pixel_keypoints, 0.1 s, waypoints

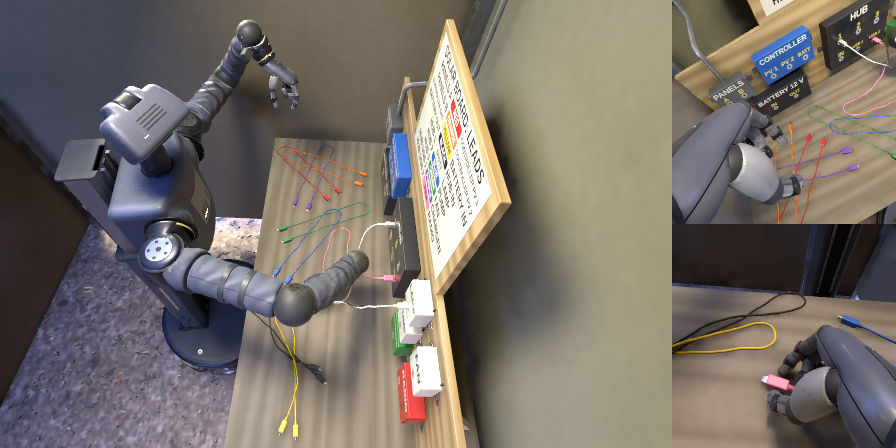R -78 264 1147, -19 88 43, -95 -27 14, 10, tips 16 29 124, 16 64 125, 6 43 74, -10 40 66, -21 39 59. L -164 -382 1159, -8 75 65, -99 -13 3, 24, tips 15 -20 125, 16 -74 126, 6 -44 74, -10 -41 66, -21 -39 60. Base. Camera 1116, 5 -56 -83

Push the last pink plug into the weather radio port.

R480577502480625502468620503t499498501i499502501m501500500r500500501l500500501 L448264501440319500456323500t500501500i500500500m500500500r500500500l500500500 B500500500
